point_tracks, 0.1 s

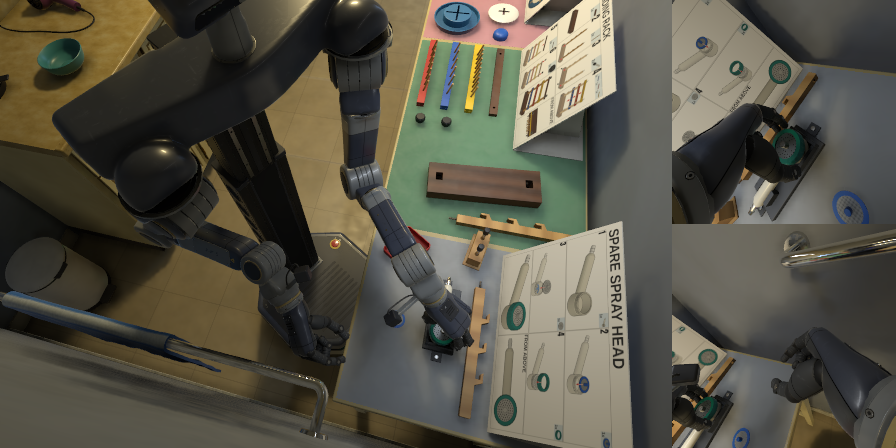R 11 251 827, 80 38 46, -18 89 -43, 17, tips 15 24 124, 15 70 126, 6 43 74, -10 40 67, -22 39 59. L 243 246 927, 8 44 89, -75 -56 35, 65, tips 15 -7 125, 24 -86 126, 6 -87 126, -10 -40 65, -22 -40 58. Base. Camera 1009, -8 -45 -89
0: (290.6, 330.7, 0.771)
1: (342.1, 336.9, 0.835)
2: (338.9, 355.5, 0.819)
3: (0.015, 0.024, 0.124)
4: (0.015, 0.070, 0.126)
5: (0.006, 0.043, 0.074)
6: (-0.010, 0.040, 0.067)
7: (-0.022, 0.039, 0.059)
10: (450.1, 317.9, 0.820)
11: (425.8, 318.4, 0.942)
12: (457.0, 342.4, 0.912)
13: (0.015, -0.007, 0.125)
14: (0.024, -0.086, 0.126)
15: (0.006, -0.087, 0.126)
16: (-0.010, -0.040, 0.065)
17: (-0.022, -0.040, 0.058)
base: (0.000, 0.000, 0.000)

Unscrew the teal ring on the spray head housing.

0: (290.5, 330.7, 0.771)
1: (342.0, 336.9, 0.835)
2: (338.8, 355.5, 0.819)
4: (0.015, 0.069, 0.125)
5: (0.006, 0.043, 0.075)
7: (-0.020, 0.039, 0.059)
10: (450.7, 318.0, 0.819)
11: (432.4, 313.6, 0.945)
12: (451.5, 347.7, 0.908)
16: (-0.010, -0.040, 0.066)
17: (-0.022, -0.040, 0.059)
